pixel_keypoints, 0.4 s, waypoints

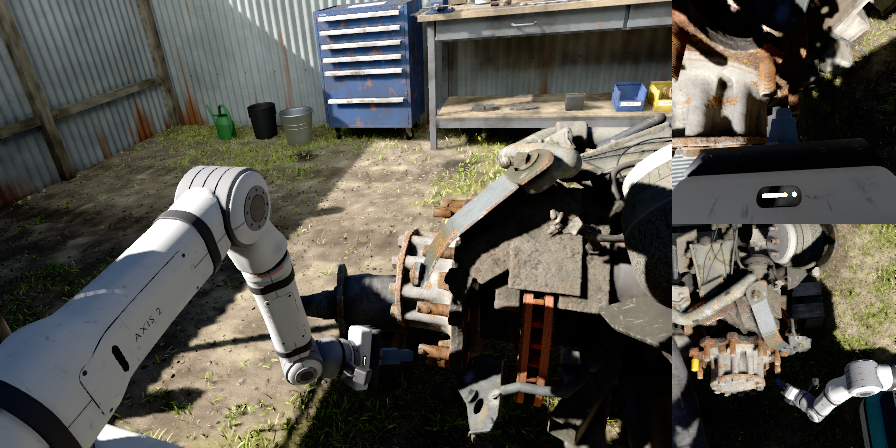R 138 261 943, 90 8 43, -8 100 -3, 0. Camera 1187, -11 -88 -46

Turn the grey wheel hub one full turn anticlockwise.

R531706489584690489584705490
